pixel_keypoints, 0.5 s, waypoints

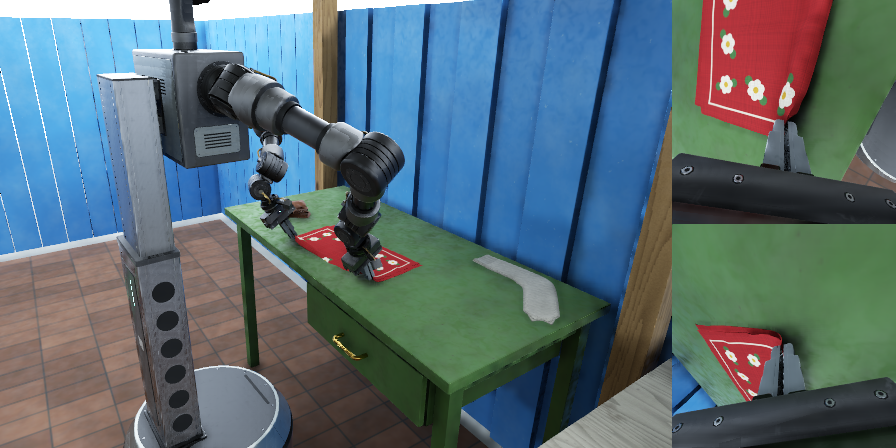R 95 145 1392, 26 65 71, -68 64 -34, 3. L -151 36 1678, 48 75 46, -68 64 -34, 3. Base. Camera 1448, 0 -93 -36

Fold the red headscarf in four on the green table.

R522536498534569499527580497 L436475499451519498458510500 B500500500
